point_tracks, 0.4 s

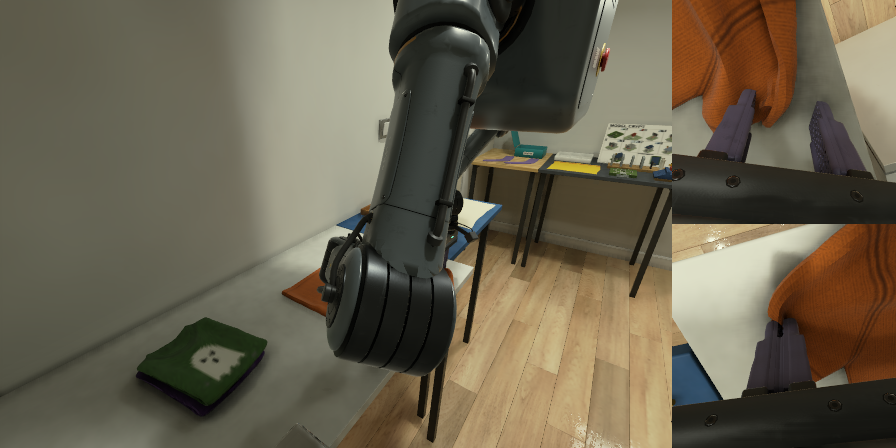R 324 130 1018, 2 92 39, -67 31 -67, 3. L 72 268 711, 3 92 40, 25 38 -89, 50. Base. Camera 1393, -3 -92 -40
0: (443.5, 229.8, 0.970)
1: (441.0, 263.5, 1.025)
2: (437.6, 266.4, 1.010)
10: (368.9, 301.1, 0.664)
11: (373.9, 358.5, 0.680)
12: (362.8, 335.6, 0.742)
base: (0.000, 0.000, 0.000)

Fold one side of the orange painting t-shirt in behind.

0: (443.5, 229.8, 0.970)
1: (440.7, 263.7, 1.024)
2: (437.8, 266.2, 1.011)
10: (369.5, 292.4, 0.653)
11: (373.6, 351.1, 0.670)
12: (364.0, 328.1, 0.733)
